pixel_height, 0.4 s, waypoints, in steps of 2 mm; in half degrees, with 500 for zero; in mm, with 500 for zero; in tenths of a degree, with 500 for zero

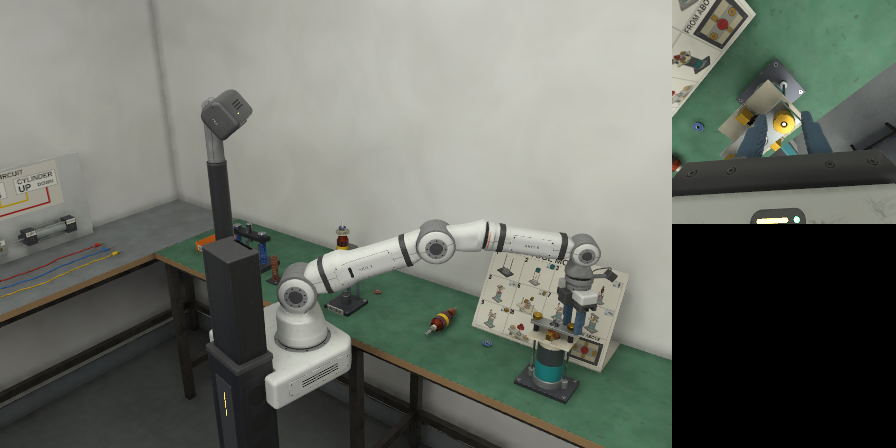R 612 884 1380, 0 100 0, 21 0 -98, 41. Base. Camera 1899, -1 38 92, 100 3 0

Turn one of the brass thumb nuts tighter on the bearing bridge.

R570316519500482500500 B500500500
